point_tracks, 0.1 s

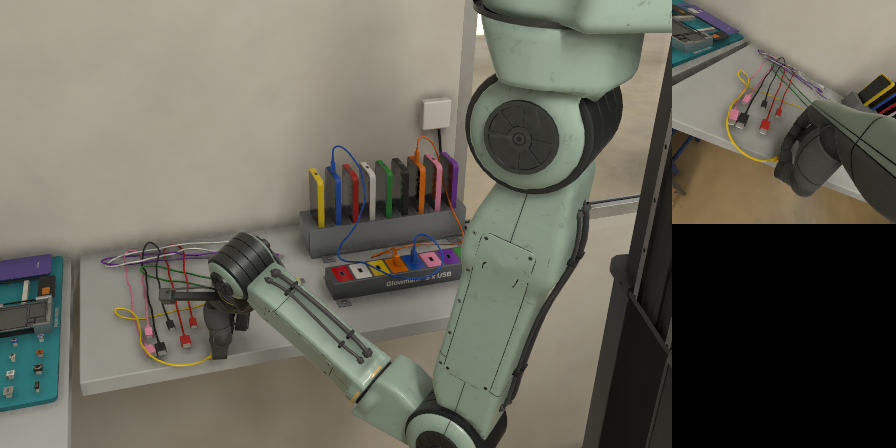R -187 201 1234, -11 89 45, -14 -46 87, 0, tips 22 48 125, 26 62 127, 8 54 75, -14 52 67. Camera 1612, -1 -88 -47
0: (220.7, 285.1, 1.180)
1: (217.3, 353.0, 1.226)
2: (217.2, 345.3, 1.243)
3: (0.022, 0.048, 0.125)
4: (0.026, 0.062, 0.127)
5: (0.008, 0.054, 0.075)
6: (-0.014, 0.052, 0.067)

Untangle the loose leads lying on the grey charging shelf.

0: (220.1, 285.9, 1.188)
1: (216.9, 353.5, 1.233)
2: (216.4, 345.9, 1.250)
3: (0.023, 0.050, 0.126)
4: (0.026, 0.062, 0.128)
5: (0.008, 0.053, 0.083)
6: (-0.014, 0.050, 0.074)
